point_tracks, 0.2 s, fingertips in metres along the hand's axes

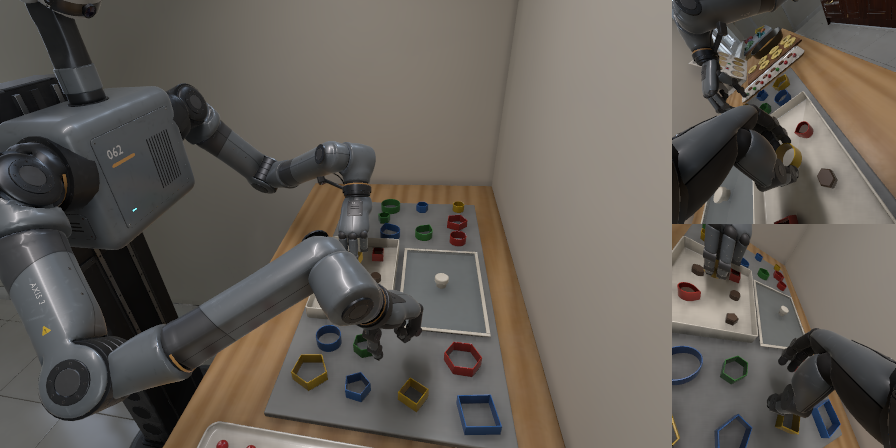R 94 200 652, 9 85 52, 73 -41 54, 47, tips 17 15 124, 26 79 125, 6 78 125, -13 40 66. L 37 73 883, 10 85 53, 12 -53 84, 31, tips 17 -22 123, 26 -70 125, 6 -69 125, -14 -43 56. Base. Camera 606, -9 -85 -53
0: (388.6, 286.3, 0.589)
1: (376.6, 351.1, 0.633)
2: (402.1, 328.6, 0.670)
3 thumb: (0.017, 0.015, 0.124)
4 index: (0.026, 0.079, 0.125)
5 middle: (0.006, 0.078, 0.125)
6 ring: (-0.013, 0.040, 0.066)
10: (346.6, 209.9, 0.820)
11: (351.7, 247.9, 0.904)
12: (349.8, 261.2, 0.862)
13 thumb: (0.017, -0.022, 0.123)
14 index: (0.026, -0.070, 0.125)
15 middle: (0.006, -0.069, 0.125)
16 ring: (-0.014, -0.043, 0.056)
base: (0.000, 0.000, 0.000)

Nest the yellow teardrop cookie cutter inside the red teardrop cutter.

0: (394.0, 291.8, 0.578)
1: (380.4, 356.6, 0.624)
2: (407.9, 334.8, 0.657)
4 index: (0.027, 0.079, 0.125)
5 middle: (0.006, 0.078, 0.124)
10: (342.1, 213.2, 0.810)
11: (348.2, 253.1, 0.888)
12: (344.3, 262.7, 0.859)
13 thumb: (0.018, -0.034, 0.121)
14 index: (0.026, -0.064, 0.123)
15 middle: (0.006, -0.062, 0.123)
16 ring: (-0.013, -0.043, 0.056)
